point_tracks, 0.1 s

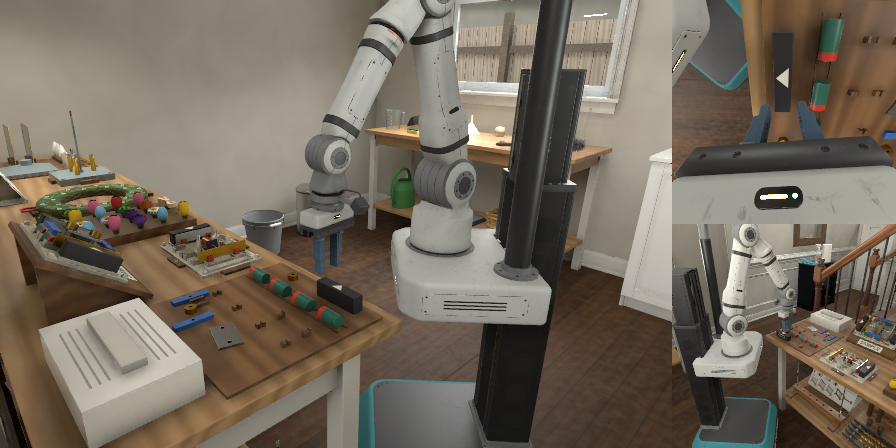R -18 81 921, -1 94 34, -66 24 -71, 35. Base. Camera 459, 0 -94 -33
0: (326.9, 206.4, 0.881)
1: (335.2, 258.6, 0.940)
2: (317.1, 266.8, 0.901)
base: (0.000, 0.000, 0.000)

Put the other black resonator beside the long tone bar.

0: (337.5, 213.8, 0.866)
1: (346.3, 266.9, 0.923)
2: (326.7, 274.8, 0.887)
